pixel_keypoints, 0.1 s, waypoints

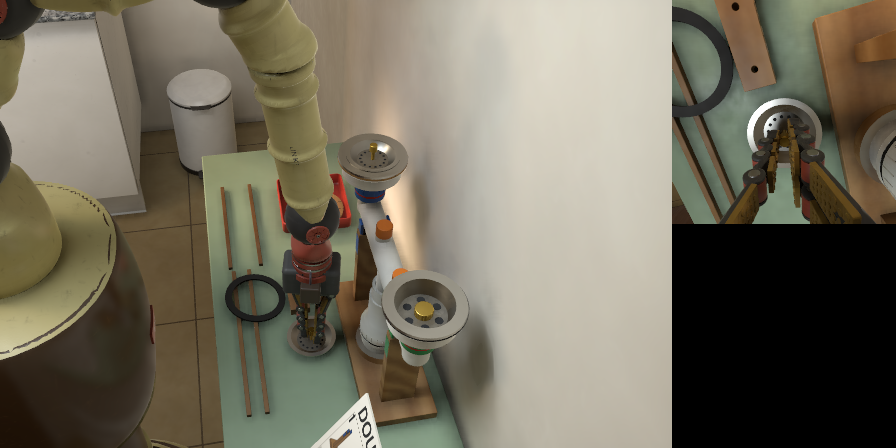R -44 184 1188, -3 70 71, 100 5 0, 9. Camera 1011, 2 -70 -71

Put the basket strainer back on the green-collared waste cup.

R475559454468628457480629457
